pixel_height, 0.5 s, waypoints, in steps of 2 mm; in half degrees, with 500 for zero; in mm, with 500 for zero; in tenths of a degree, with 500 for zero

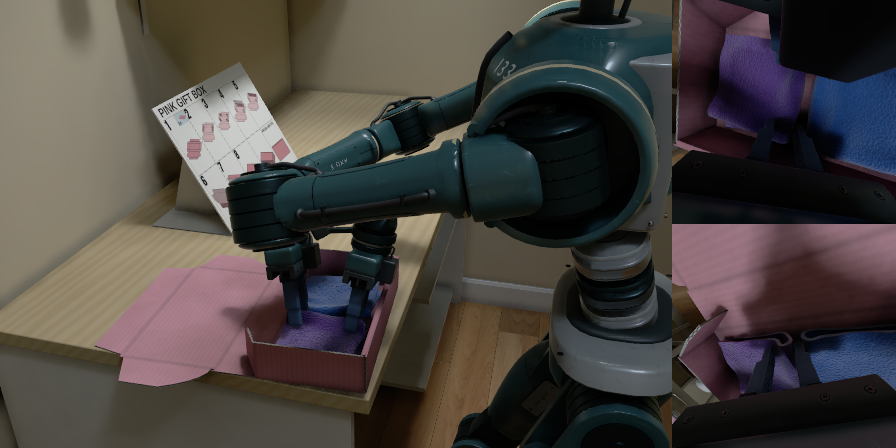R -73 607 912, 10 95 -29, 24 26 93, 28. L 16 607 893, -23 95 -21, 24 27 93, 27. Base. Camera 1441, -1 44 90, 100 2 0

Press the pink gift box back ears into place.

R300289434506500498501 L355294435507500498502
